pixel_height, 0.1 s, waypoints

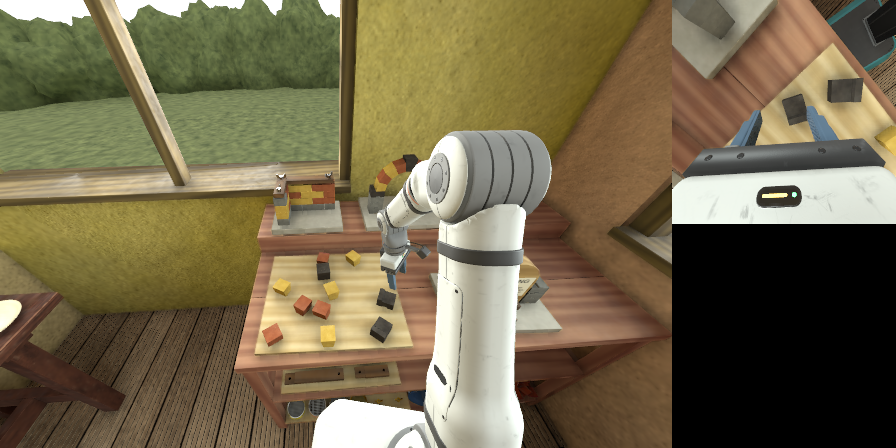R 198 612 477, 21 97 -9, -58 5 -81, 65. Base. Head 8 39. Camera 753, 0 63 77, 100 0 0

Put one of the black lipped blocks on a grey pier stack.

R388286098495476500500 B500500500 E502500
